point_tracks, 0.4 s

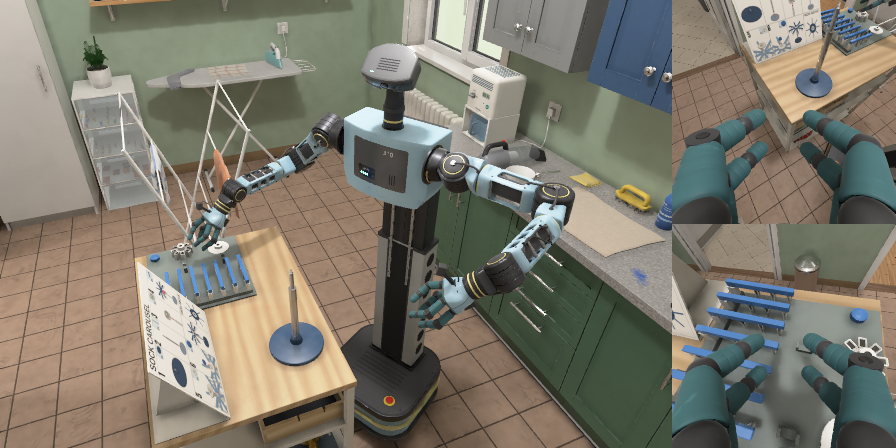R -485 63 1705, -58 82 -2, -59 -40 70, 36, tips 19 -26 131, 19 26 131, -19 26 131, -19 -26 131. L 197 205 1146, -75 46 47, 16 -56 81, 34, tips 18 25 131, 19 -25 131, -19 -25 131, -19 25 131. Base. Camera 1155, -1 -82 -57
0: (216.7, 213.0, 1.707)
1: (200.0, 244.3, 1.685)
2: (193.8, 237.5, 1.724)
3: (0.019, -0.026, 0.131)
4: (0.019, 0.026, 0.131)
5: (-0.019, 0.026, 0.131)
6: (-0.019, -0.026, 0.131)
10: (462.9, 289.7, 1.089)
11: (418.7, 302.0, 1.168)
12: (418.2, 318.3, 1.124)
13: (0.018, 0.025, 0.131)
14: (0.019, -0.025, 0.131)
15: (-0.019, -0.025, 0.131)
16: (-0.019, 0.025, 0.131)
base: (0.000, 0.000, 0.000)

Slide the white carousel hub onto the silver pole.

0: (198.1, 207.8, 1.738)
1: (177.5, 235.0, 1.742)
2: (177.0, 226.4, 1.786)
4: (0.019, 0.027, 0.131)
10: (462.8, 289.7, 1.089)
11: (418.6, 302.0, 1.168)
12: (418.1, 318.4, 1.124)
15: (-0.019, -0.024, 0.131)
